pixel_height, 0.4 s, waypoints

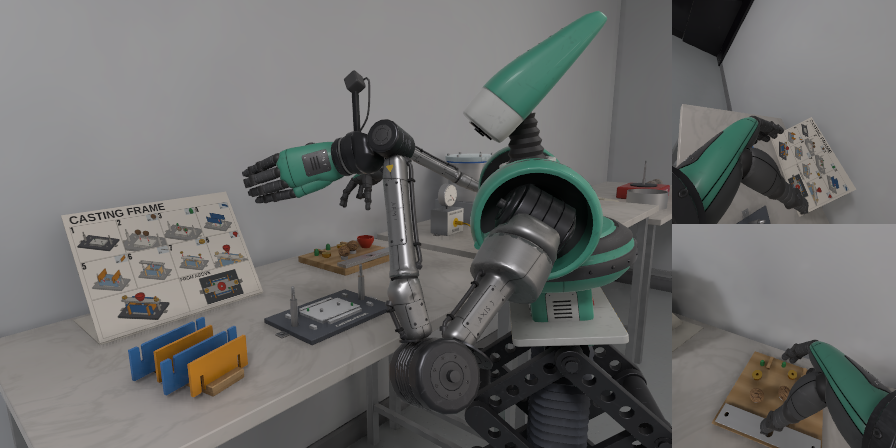R 51 265 1504, -31 91 -28, -66 1 75, 95, tips 15 -9 124, 24 99 125, 6 103 125, -10 40 66, -21 39 61. L -99 82 844, -43 23 87, 87 -14 47, 96, tips 15 12 123, 21 -106 124, 4 -106 125, -13 -107 122, -28 -104 102. Base. Camera 455, -1 21 98, 100 4 0

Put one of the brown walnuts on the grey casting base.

R353218149500500500463t500521500i500481500m500480500r499500501l500500499 L280168373 B500500500
